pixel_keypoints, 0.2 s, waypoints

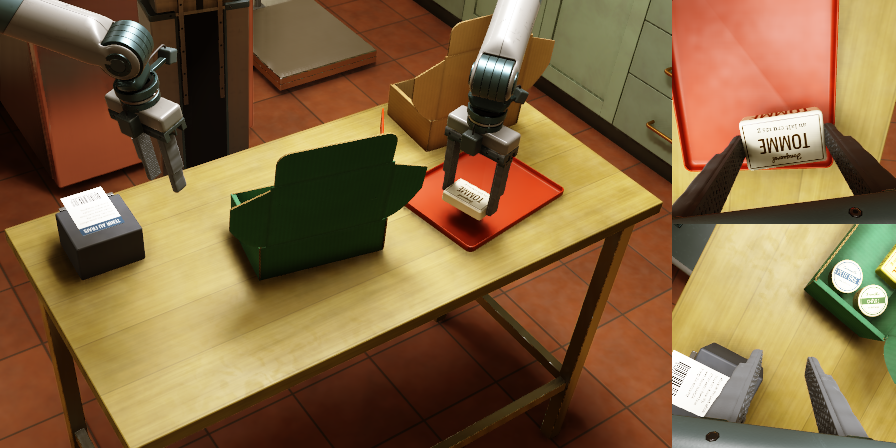R -290 -80 1555, 10 70 71, 80 37 -48, 50. L 253 -54 1728, -6 75 66, 75 47 -47, 90. Base. Camera 1148, 6 -75 -66

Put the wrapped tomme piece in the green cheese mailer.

R313347500 L631359493646453496597422490 B500500500
